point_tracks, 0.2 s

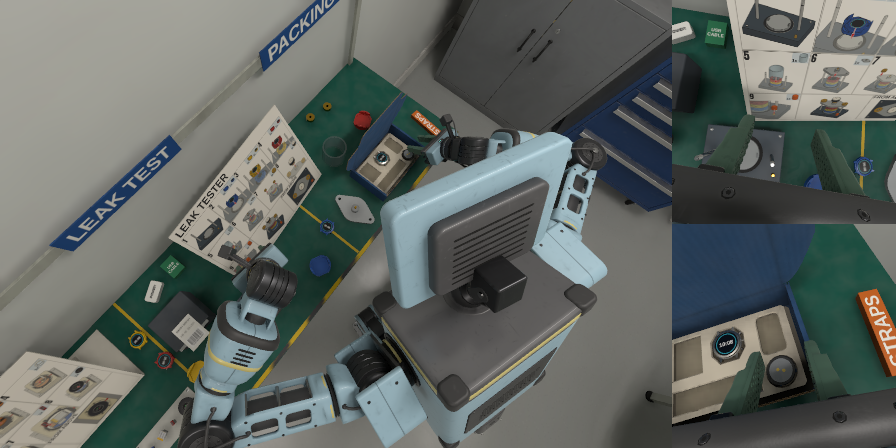R 257 -257 1029, -53 -29 79, 70 -68 22, 42. L -200 85 764, -41 -11 91, 69 -68 23, 58. Base. Camera 1003, 6 -25 -97
0: (445.8, 146.6, 0.934)
1: (409.3, 148.9, 1.023)
2: (421.7, 136.7, 1.036)
10: (261.0, 271.5, 0.655)
11: (263.0, 247.5, 0.773)
12: (238.2, 270.8, 0.755)
base: (0.000, 0.000, 0.000)

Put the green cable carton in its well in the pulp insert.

0: (456.0, 136.0, 0.940)
1: (418.7, 139.9, 1.028)
2: (430.6, 127.8, 1.042)
10: (235.3, 274.8, 0.645)
11: (241.7, 254.9, 0.766)
12: (216.9, 279.7, 0.744)
